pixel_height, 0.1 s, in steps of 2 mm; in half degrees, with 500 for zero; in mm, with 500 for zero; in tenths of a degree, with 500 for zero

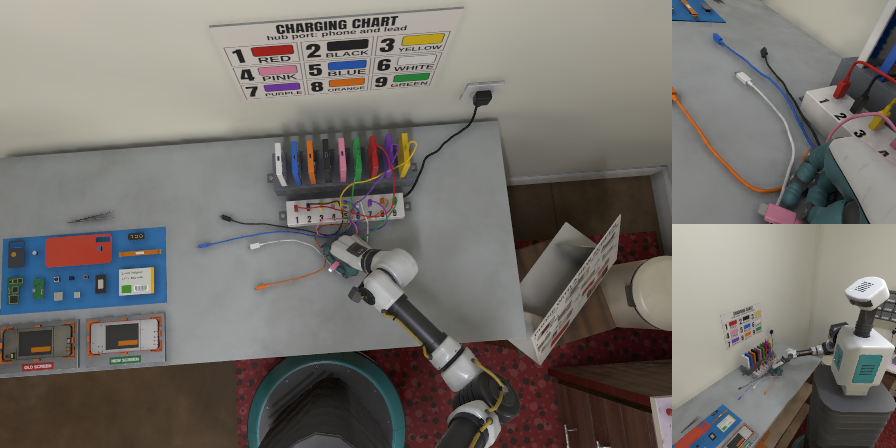R -16 1275 114, -29 93 -22, -67 -3 74, 7, tips 17 32 106, 18 63 108, 7 44 74, -10 41 66, -21 39 59. Base. Camera 2091, -1 99 17, 100 1 0

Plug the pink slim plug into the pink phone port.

R334264408493499508499t500500500i500500500m500500499r500500500l500500500 B500500500
